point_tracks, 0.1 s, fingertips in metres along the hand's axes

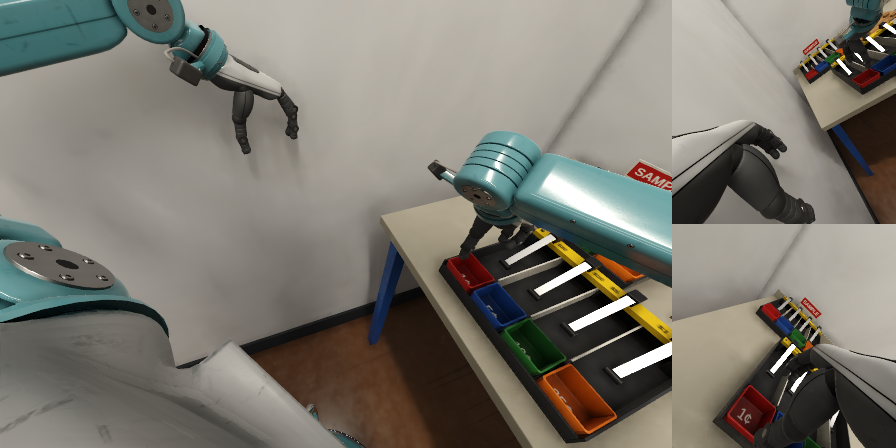R 275 40 465, 0 69 72, 94 -24 23, 78, tips 15 0 125, 22 93 125, 4 94 126. L -122 -157 468, 0 68 73, -80 44 -40, 77, tips 16 -1 124, 21 -93 126, 4 -93 126. Base. Camera 486, 0 -69 -72
0: (519.8, 194.0, 0.378)
1: (463.2, 252.0, 0.454)
2: (506.7, 238.2, 0.476)
3 thumb: (0.015, 0.000, 0.125)
4 index: (0.022, 0.093, 0.125)
5 middle: (0.004, 0.094, 0.126)
10: (252.9, 62.9, 0.380)
11: (243.3, 145.9, 0.448)
12: (291.6, 129.9, 0.487)
13 thumb: (0.016, -0.001, 0.124)
14 index: (0.021, -0.093, 0.126)
15 middle: (0.004, -0.093, 0.126)
base: (0.000, 0.000, 0.000)

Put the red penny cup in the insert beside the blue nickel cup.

0: (537.1, 168.3, 0.346)
1: (471.8, 235.9, 0.420)
2: (520.4, 221.1, 0.444)
3 thumb: (0.015, -0.002, 0.125)
4 index: (0.021, 0.096, 0.125)
5 middle: (0.004, 0.095, 0.126)
10: (245.3, 25.1, 0.347)
11: (234.3, 121.2, 0.414)
12: (290.0, 105.4, 0.456)
13 thumb: (0.016, 0.002, 0.124)
14 index: (0.021, -0.096, 0.125)
15 middle: (0.004, -0.096, 0.126)
